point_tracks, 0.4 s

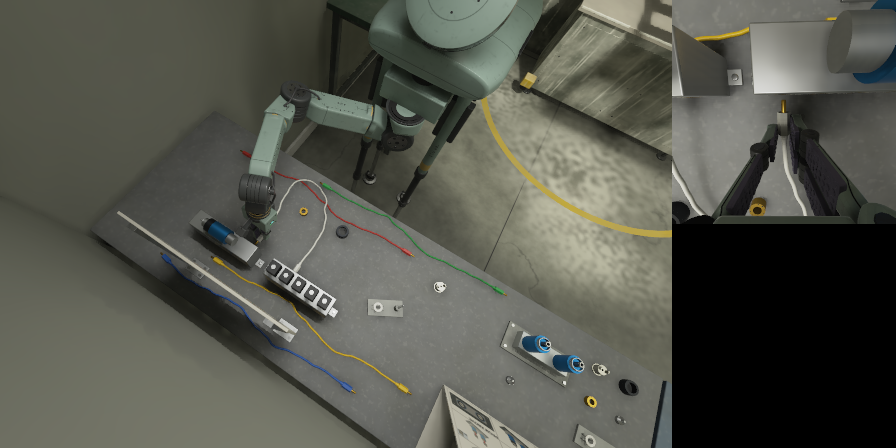R -230 29 952, -14 46 87, -82 -55 15, 14. Base. Camera 968, 7 -36 -93
0: (258.8, 213.5, 0.847)
1: (266.1, 235.2, 0.949)
2: (257.5, 229.2, 0.954)
base: (0.000, 0.000, 0.000)

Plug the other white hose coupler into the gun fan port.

0: (255.1, 217.7, 0.839)
1: (261.8, 237.0, 0.944)
2: (256.7, 233.4, 0.947)
